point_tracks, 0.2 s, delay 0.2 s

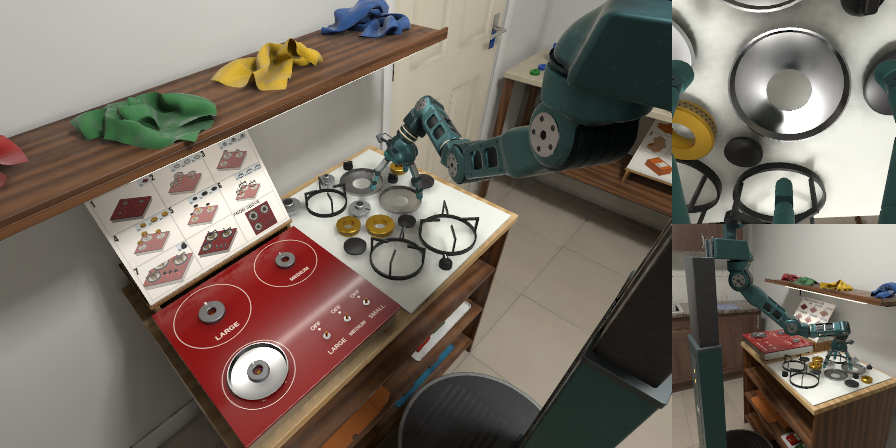R 196 -128 1244, 5 74 67, 99 -14 8, 148, tips 0 -83 152, 72 42 153, -72 42 153. Base. Camera 834, -6 -74 -67
0: (400.4, 148.2, 1.164)
1: (371.8, 185.3, 1.238)
2: (424.4, 178.1, 1.251)
3: (0.000, -0.083, 0.152)
4: (0.072, 0.042, 0.153)
5: (-0.072, 0.042, 0.153)
base: (0.000, 0.000, 0.000)

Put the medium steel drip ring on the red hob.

0: (402.0, 152.8, 1.177)
1: (373.7, 189.2, 1.252)
2: (425.9, 181.9, 1.264)
3: (0.000, -0.083, 0.153)
5: (-0.072, 0.041, 0.153)
